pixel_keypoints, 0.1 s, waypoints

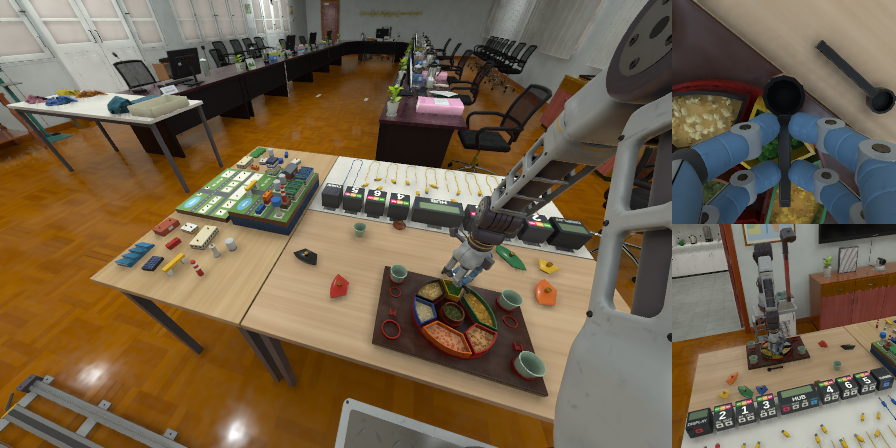R 374 163 689, -1 74 67, 92 -26 29, 4, tips 19 -9 146, 18 11 146, -18 10 146, -18 -10 146. Base. Head 15 42. Camera 674, 0 -74 -67

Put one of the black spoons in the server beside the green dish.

R670571413646609428651608419t500508496i500489495m500487494r500513494 B500500500 E503495
